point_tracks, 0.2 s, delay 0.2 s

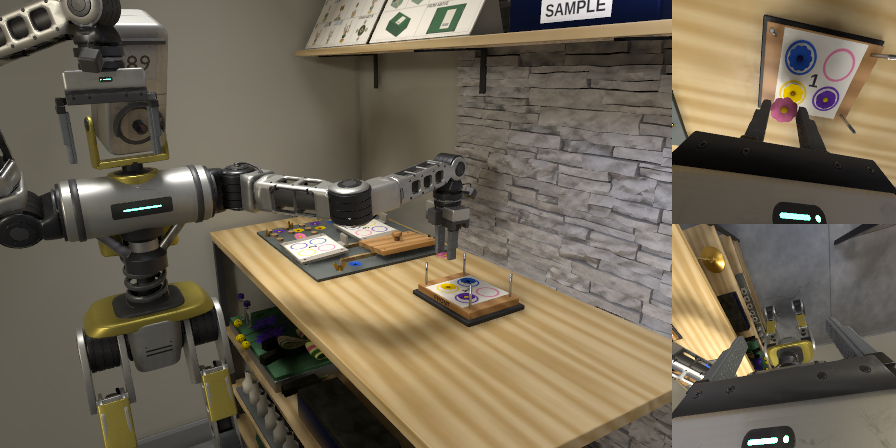R -340 -113 819, 4 96 29, -89 17 -43, 110. L 266 67 1290, 3 95 30, 41 26 -87, 36. Base. Camera 571, -4 -96 -29
0: (101.6, 68.7, 0.784)
1: (158.1, 145.3, 0.847)
2: (68.1, 154.5, 0.791)
10: (446.4, 202.9, 1.254)
11: (451.7, 254.3, 1.266)
12: (437.9, 247.1, 1.315)
base: (0.000, 0.000, 0.000)

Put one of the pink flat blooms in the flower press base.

0: (101.7, 68.7, 0.784)
1: (158.1, 145.3, 0.848)
2: (68.2, 154.4, 0.791)
10: (481.7, 210.7, 1.222)
11: (486.7, 263.3, 1.233)
12: (472.3, 256.0, 1.281)
